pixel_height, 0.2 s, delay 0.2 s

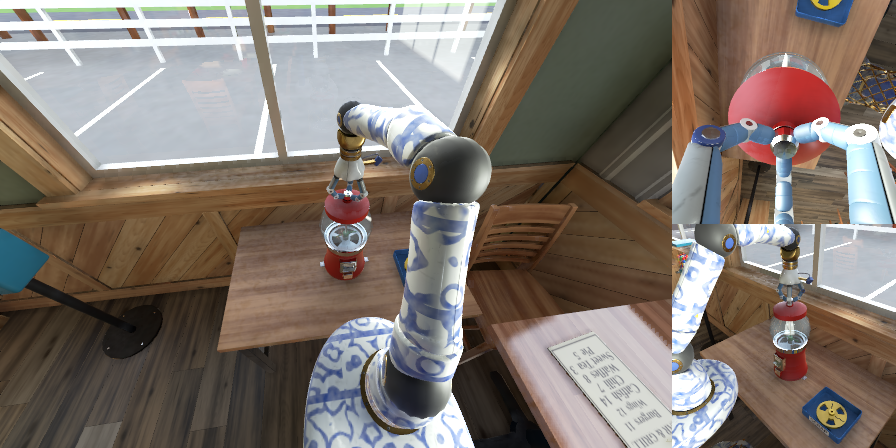R 38 487 548, -1 100 0, -19 -1 -98, 25, tips 0 -20 132, 19 10 132, -19 11 133. Base. Head -7 49. Camera 884, 0 75 66, 100 0 0

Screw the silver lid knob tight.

R347196396500578500484t500510493i484492488m516491488 B500500500
